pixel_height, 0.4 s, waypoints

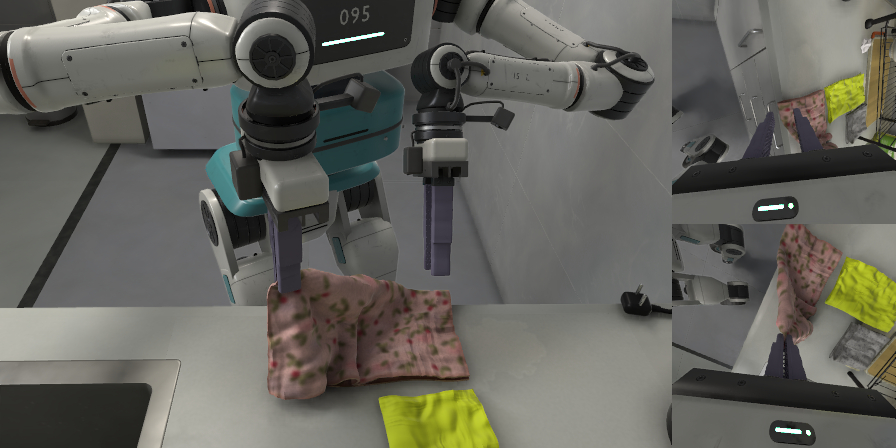R -45 416 420, 0 100 -1, 36 -1 -93, 3. L 148 505 538, 2 83 -55, 2 -56 -83, 36. Camera 551, 1 63 78, 100 -2 0

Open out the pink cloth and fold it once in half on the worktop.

R286275135500500500497 L438273035499500501500
